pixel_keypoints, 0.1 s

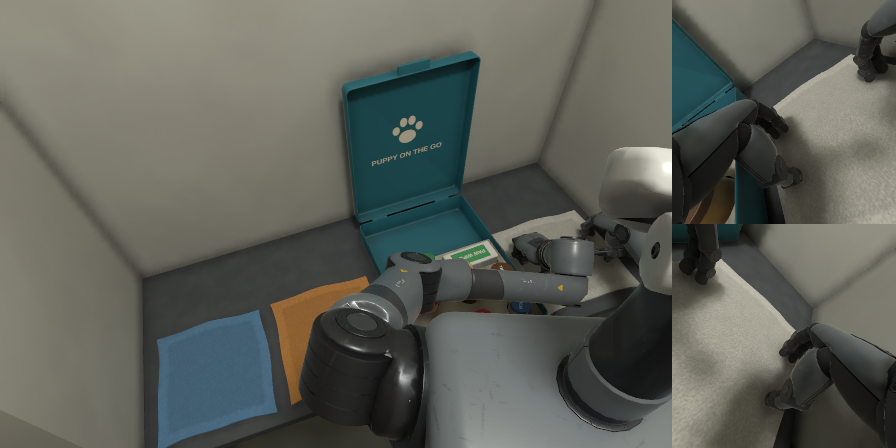R 657 52 1075, 18 60 78, -27 -73 63, 60, tips 17 9 124, 27 85 125, 6 85 124, -13 40 67. L 481 98 1052, 18 61 77, 28 72 -63, 60, tips 17 -9 123, 27 -85 125, 6 -85 125, -13 -40 66. Base. Camera 930, -9 -64 -76

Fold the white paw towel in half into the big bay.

R773486502771551500748511504t500500500i500500500m500500500r500500499 L703516502704581500684539504t500500500i500500500m500499500r500500500 B500500500
